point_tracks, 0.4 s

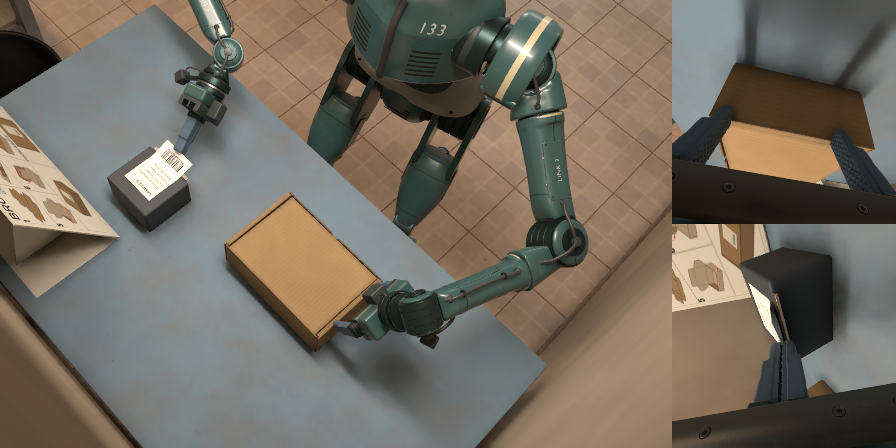R -311 -154 1464, -45 89 -3, 21 14 97, 0. L 46 153 1348, -43 5 90, -71 60 -37, 100. Base. Camera 1359, 9 -44 -89
0: (207.6, 93.2, 1.468)
1: (178.3, 144.9, 1.454)
2: (182.5, 147.4, 1.473)
10: (392.2, 309.4, 1.240)
11: (337.0, 327.1, 1.326)
12: (381.9, 285.3, 1.371)
base: (0.000, 0.000, 0.000)

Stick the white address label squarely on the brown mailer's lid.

0: (206.4, 89.0, 1.450)
1: (176.9, 141.4, 1.437)
2: (181.2, 143.9, 1.457)
10: (389.7, 310.4, 1.256)
11: (336.1, 329.2, 1.342)
12: (380.4, 287.7, 1.387)
